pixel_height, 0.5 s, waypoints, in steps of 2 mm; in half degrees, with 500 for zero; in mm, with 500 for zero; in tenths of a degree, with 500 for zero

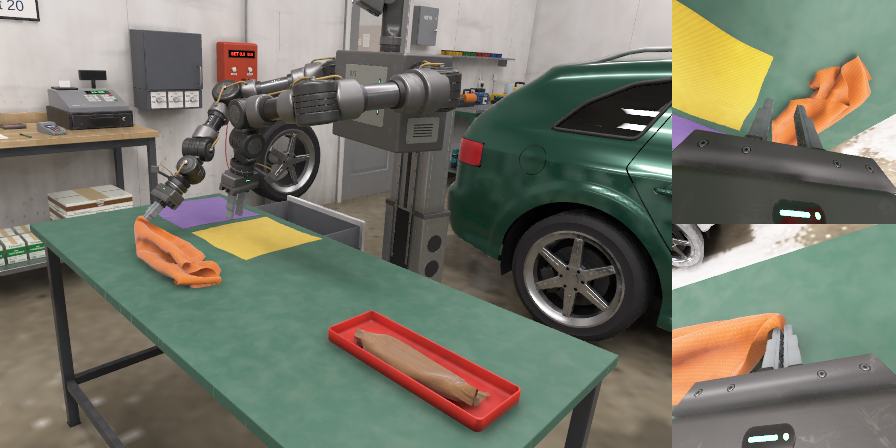R -559 518 1535, -56 67 -49, -66 0 75, 3. L -260 437 1392, -19 98 10, -48 0 -88, 31. Base. Camera 1389, 2 31 95, 100 -5 0

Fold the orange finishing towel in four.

R143224436500491500503 L239216476500492499500 B500500470
